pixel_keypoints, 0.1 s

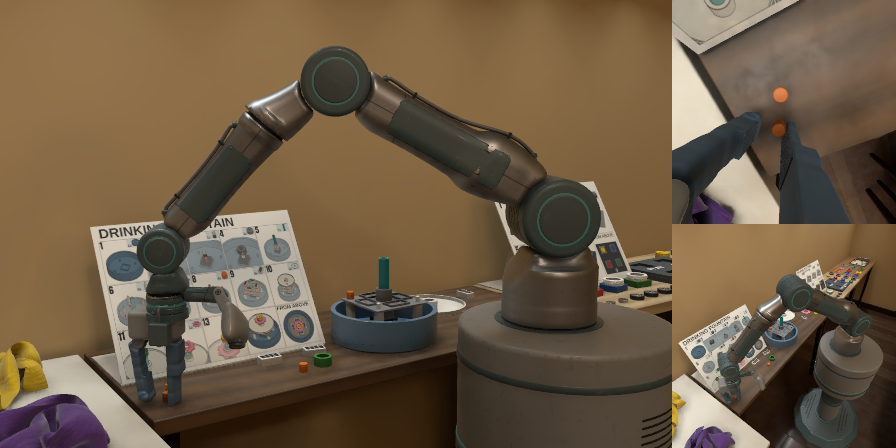R -272 283 1240, 1 99 15, 99 1 -13, 29. Base. Camera 470, -1 -99 -14

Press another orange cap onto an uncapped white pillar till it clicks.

R332650500329754498340755501 B500500500
